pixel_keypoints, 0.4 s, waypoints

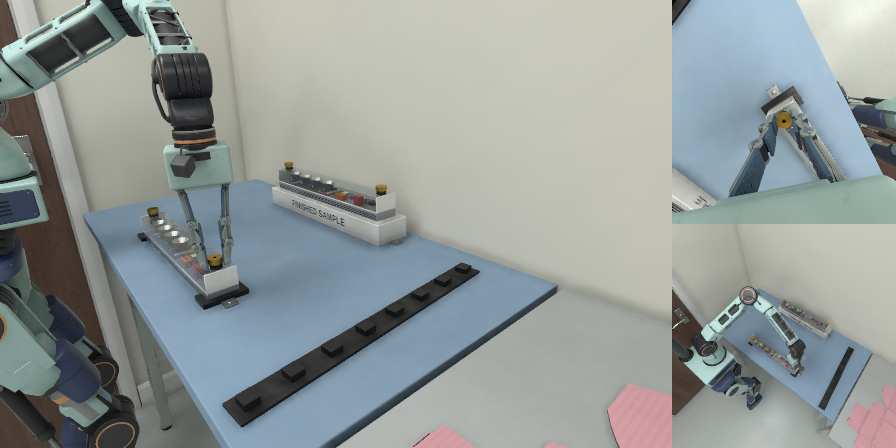R -206 49 689, 5 94 35, -94 16 -29, 24. Base. Camera 355, -4 -94 -34

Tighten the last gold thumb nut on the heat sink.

R367439500384544476371539522 B500500500
